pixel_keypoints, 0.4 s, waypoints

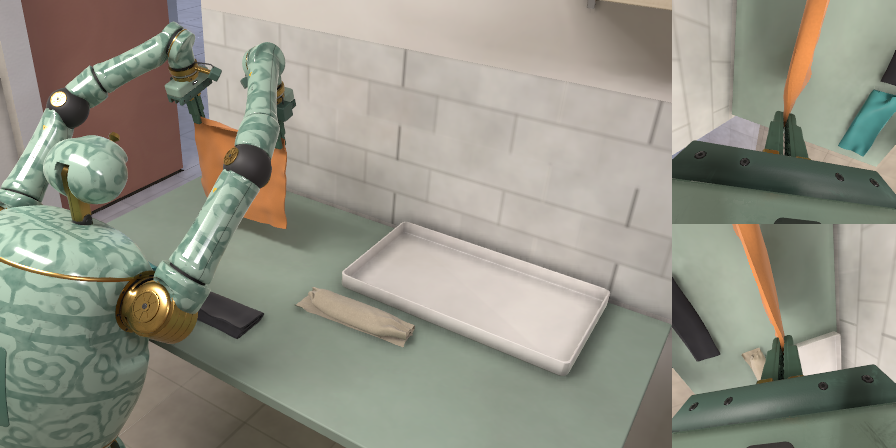R -133 -193 1616, 11 74 66, 55 -60 58, 3. L -346 -269 1733, 12 73 67, -54 61 -57, 4. Base. Camera 972, 2 -87 -50

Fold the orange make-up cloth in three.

R440328523445397520453387523 L359289518369352518373346516
